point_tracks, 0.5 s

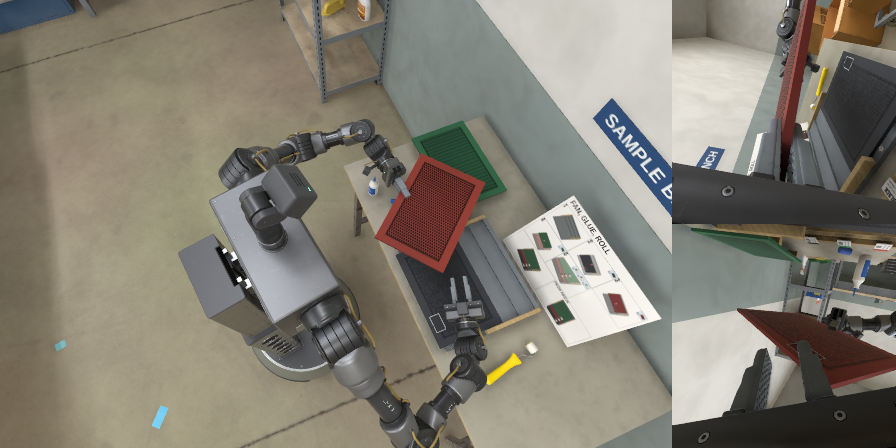R 393 182 1233, -3 -90 43, -91 20 37, 27. L 236 -97 1306, 44 83 -33, 0 37 93, 8. Base. Camera 2161, -3 -38 -92
0: (464.6, 318.1, 1.182)
1: (465.7, 279.0, 1.225)
2: (450.5, 281.2, 1.242)
10: (387.7, 166.2, 1.346)
11: (404.3, 195.9, 1.319)
12: (405.7, 192.3, 1.293)
base: (0.000, 0.000, 0.000)

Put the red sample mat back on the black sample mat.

0: (489.4, 295.0, 1.189)
1: (473.7, 257.5, 1.212)
2: (466.1, 263.1, 1.253)
10: (387.5, 166.4, 1.346)
11: (404.5, 195.2, 1.313)
12: (405.3, 192.5, 1.295)
